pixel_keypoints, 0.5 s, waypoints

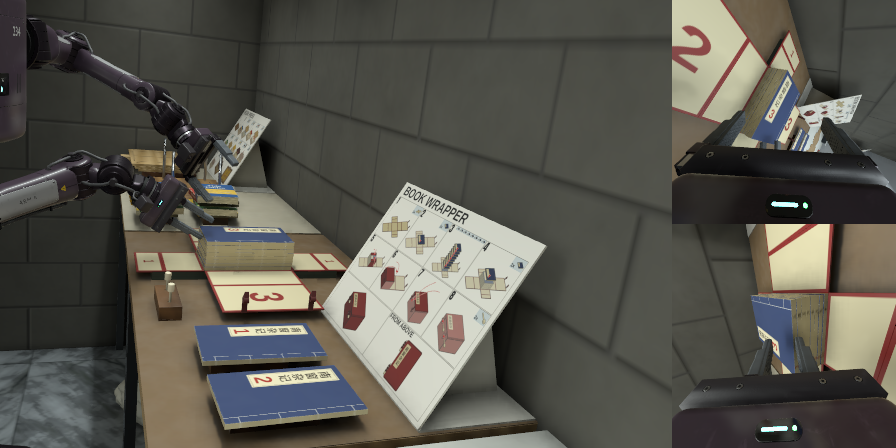R -289 4 1349, 75 50 43, -56 83 3, 32. L -274 -104 1472, 64 73 -25, 58 -67 -46, 110. Base. Camera 457, 11 -97 -24

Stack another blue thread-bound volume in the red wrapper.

R300467441359496443345527443 L354380500398403500370461500 B500500500
